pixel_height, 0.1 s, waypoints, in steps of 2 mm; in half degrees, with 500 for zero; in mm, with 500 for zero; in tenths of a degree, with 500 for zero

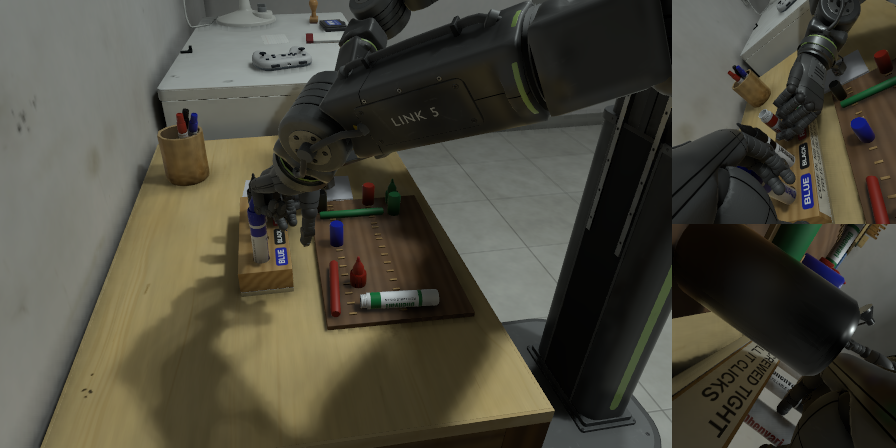R -120 375 649, -92 18 -34, 35 2 -94, 17, tips 12 18 104, 13 59 106, 6 37 55, -9 36 48, -18 34 44. L -55 338 521, -1 100 2, 55 2 -84, 31, tips 13 -17 104, 20 -61 105, 5 -61 106, -8 -34 55, -18 -33 50. Base. Camera 1195, -1 54 84, 100 1 0

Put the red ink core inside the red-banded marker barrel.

R260203410500500500502t500499500i500503500m500500503r500499504l501499503 L296227429500500500501t500500500i500499500m500500500r500500500l501500499 B501500500
